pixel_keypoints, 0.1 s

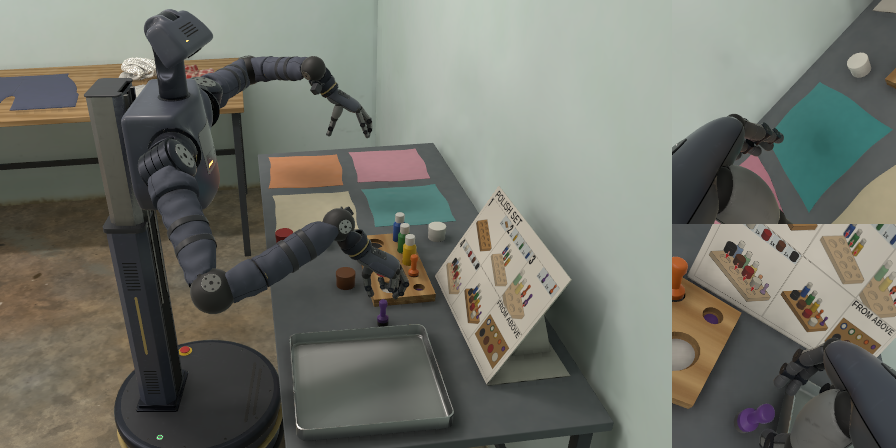R 112 163 1650, 1 86 51, 100 -1 -1, 42, tips 15 18 124, 23 75 126, 6 75 125, -10 40 66, -21 39 60. L 38 -277 2117, 1 86 51, -100 -4 8, 96, tips 15 12 123, 21 -106 124, 4 -106 125, -13 -107 122, -28 -104 102. Base. Camera 1070, -1 -86 -50

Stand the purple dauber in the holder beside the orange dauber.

R547538500535602500558601500t500501500i500498500m500500500r500500500l500500500 L511307500 B500500500
